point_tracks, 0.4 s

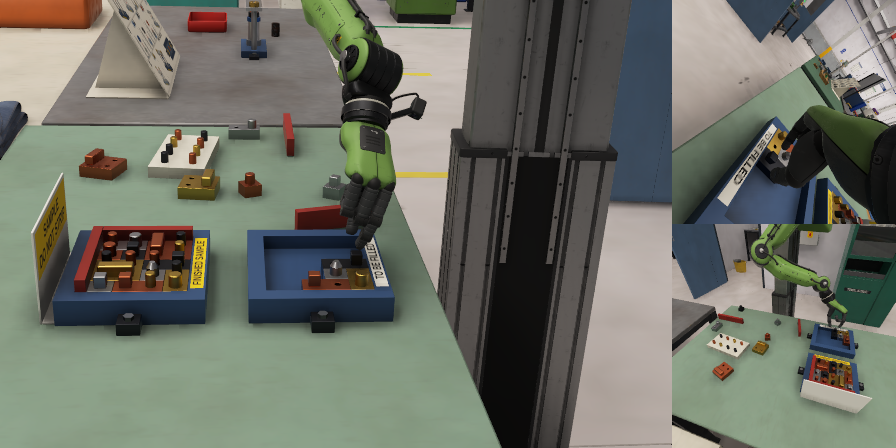R 28 10 1210, -28 91 30, 21 36 -91, 19, tips 15 23 125, 15 71 125, 7 43 73, -10 40 65. Base. Camera 558, 4 -92 -39
0: (383.7, 144.6, 1.174)
1: (352.9, 225.4, 1.228)
2: (360.0, 236.6, 1.192)
3: (0.015, 0.023, 0.125)
4: (0.015, 0.071, 0.125)
5: (0.007, 0.043, 0.073)
6: (-0.010, 0.040, 0.065)
base: (0.000, 0.000, 0.000)

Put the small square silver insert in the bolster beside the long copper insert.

0: (365.7, 132.5, 1.184)
1: (353.7, 205.1, 1.263)
2: (347.6, 219.3, 1.230)
3: (0.015, 0.022, 0.125)
4: (0.015, 0.072, 0.125)
